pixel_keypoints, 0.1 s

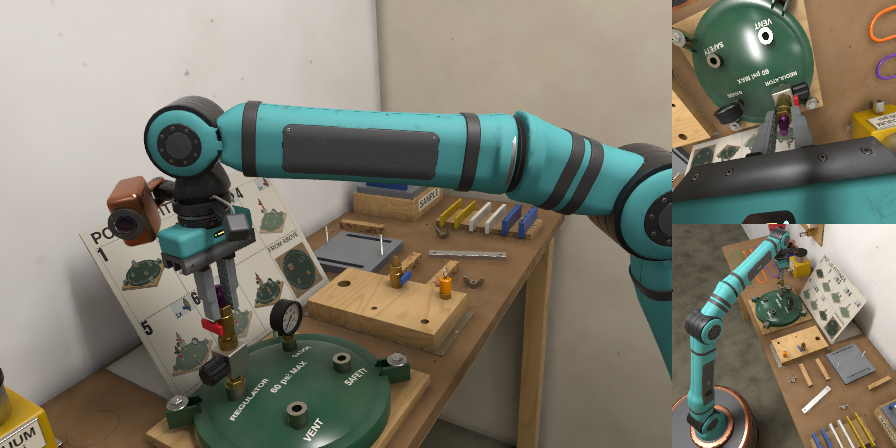R -150 106 698, 8 93 37, -62 34 -71, 21. Camera 1429, -8 -92 -37

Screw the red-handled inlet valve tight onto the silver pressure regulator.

R369492499393615484378621517
